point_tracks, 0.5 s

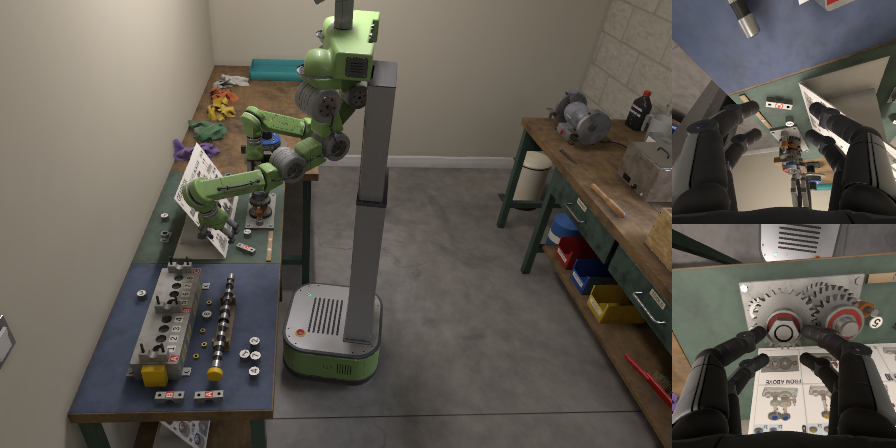R -327 -197 2070, -5 81 59, 2 59 -81, 39, tips 18 -27 147, 18 27 147, -18 27 146, -18 -26 146. L -386 34 1723, 9 50 86, -95 -23 23, 55, tips 19 36 146, 18 -36 146, -18 -35 146, -18 35 147. Base. Camera 2023, 5 -81 -58
0: (253.7, 148.5, 2.000)
1: (255.9, 171.1, 2.094)
2: (254.3, 178.4, 2.046)
3: (0.018, -0.027, 0.147)
4: (0.018, 0.027, 0.147)
5: (-0.018, 0.027, 0.146)
6: (-0.018, -0.026, 0.146)
10: (211.0, 214.8, 1.620)
11: (211.8, 230.5, 1.732)
12: (231.5, 235.6, 1.714)
13: (0.019, 0.036, 0.146)
14: (0.018, -0.036, 0.146)
15: (-0.018, -0.035, 0.146)
16: (-0.018, 0.035, 0.147)
base: (0.000, 0.000, 0.000)

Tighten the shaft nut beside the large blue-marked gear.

0: (255.9, 150.2, 1.987)
1: (251.2, 174.6, 2.068)
2: (263.2, 178.5, 2.047)
5: (-0.018, 0.026, 0.147)
6: (-0.018, -0.027, 0.146)
10: (211.0, 214.7, 1.620)
11: (211.8, 230.5, 1.732)
12: (231.6, 235.6, 1.714)
13: (0.019, 0.035, 0.146)
14: (0.018, -0.035, 0.146)
16: (-0.018, 0.034, 0.147)
